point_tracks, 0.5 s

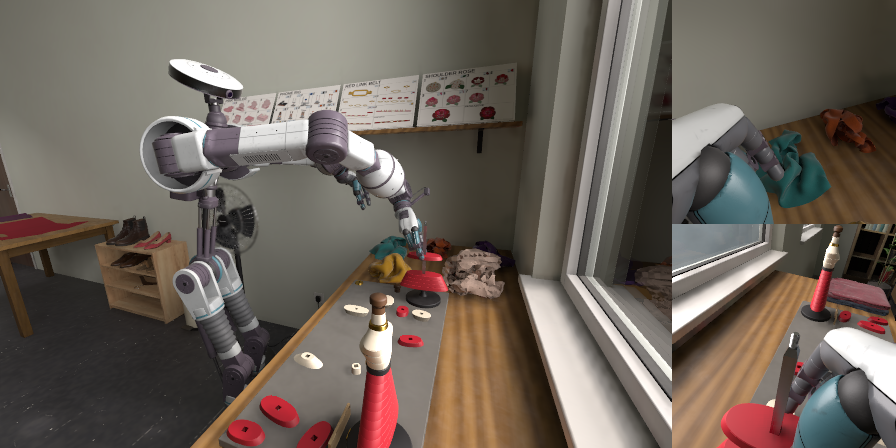R 302 100 1087, 39 92 7, -38 23 -89, 27, tips 23 24 153, 22 87 155, 9 56 78. L 131 -91 1373, 40 91 9, -37 25 -89, 43, tips 22 -14 153, 22 -101 155, 9 -54 93. Base. Camera 1378, -4 -97 -25
0: (407.8, 220.1, 1.078)
1: (421.3, 249.2, 1.108)
2: (419.6, 253.4, 1.066)
3: (0.023, 0.024, 0.153)
4: (0.022, 0.087, 0.155)
5: (0.009, 0.056, 0.078)
10: (353.9, 177.8, 1.363)
11: (362.3, 204.0, 1.345)
12: (366.4, 201.4, 1.402)
13: (0.022, -0.014, 0.153)
14: (0.022, -0.101, 0.155)
15: (0.009, -0.054, 0.093)
base: (0.000, 0.000, 0.000)

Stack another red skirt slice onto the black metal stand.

0: (407.3, 236.4, 1.092)
1: (420.4, 265.5, 1.116)
2: (419.2, 268.7, 1.087)
3: (0.024, 0.042, 0.150)
4: (0.025, 0.068, 0.151)
10: (353.9, 177.7, 1.363)
11: (362.3, 204.0, 1.345)
12: (366.4, 201.4, 1.401)
15: (0.009, -0.055, 0.092)
